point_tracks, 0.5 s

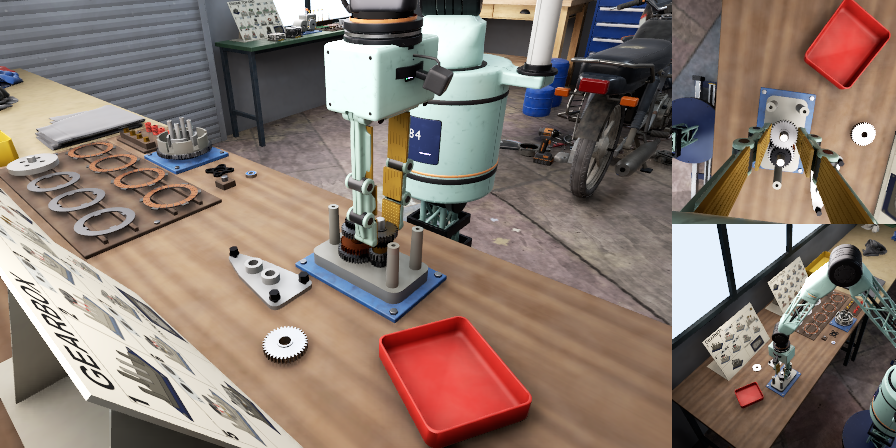R 62 -7 643, 4 86 51, -69 39 -61, 46. Base. Camera 1245, -3 -86 -50
0: (380.1, 137.3, 0.583)
1: (393.1, 209.6, 0.664)
2: (363.7, 227.3, 0.623)
base: (0.000, 0.000, 0.000)

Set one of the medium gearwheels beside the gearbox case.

0: (387.8, 105.4, 0.558)
1: (398.3, 185.6, 0.636)
2: (372.4, 199.9, 0.602)
